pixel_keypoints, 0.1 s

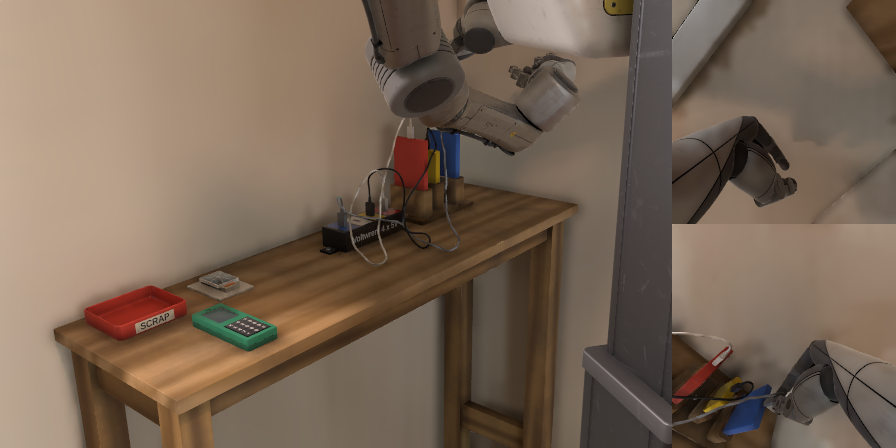R 202 -215 1459, 16 85 50, -69 -27 67, 0, tips 17 42 134, 18 58 135, 7 48 67, -11 46 60. L 340 -278 1421, -42 -43 80, -90 10 -42, 5, tips 16 -36 134, 17 -66 135, 7 -47 80, -11 -43 71. Base. Camera 449, -4 -95 -31

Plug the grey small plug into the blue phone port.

R600239501612332500601329502t502516494i503484494m500500501r500500500 L727300501678271500691271501t499500500i500499500m500500500r500500499 B500500500
